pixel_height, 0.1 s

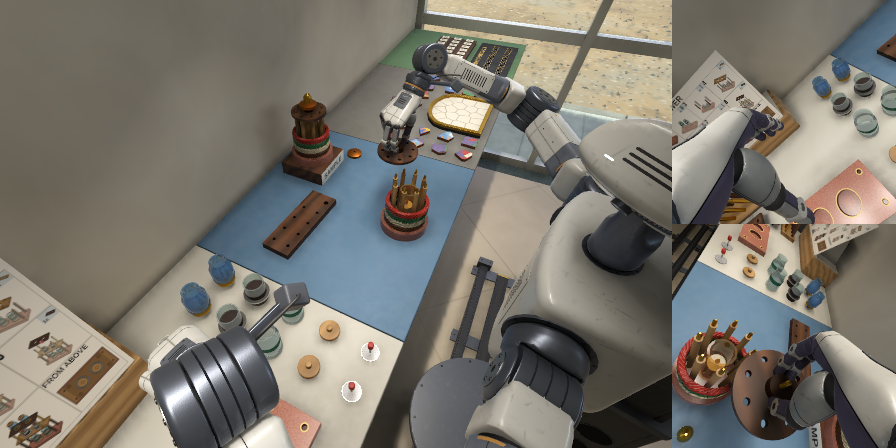R 154 566 800, 0 100 1, -74 1 -68, 23, tips 15 27 124, 24 65 126, 5 65 125, -10 42 56, -22 41 51. L -170 462 156, 0 100 0, 80 0 -60, 96, tips 15 12 123, 21 -106 124, 4 -106 125, -13 -107 122, -28 -104 102. Base. Camera 792, -2 74 67, 100 3 0

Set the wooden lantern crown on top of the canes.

R405155226499481500486t504531488i497482494m500487494r500500500l500500500 L214376329 B500500500
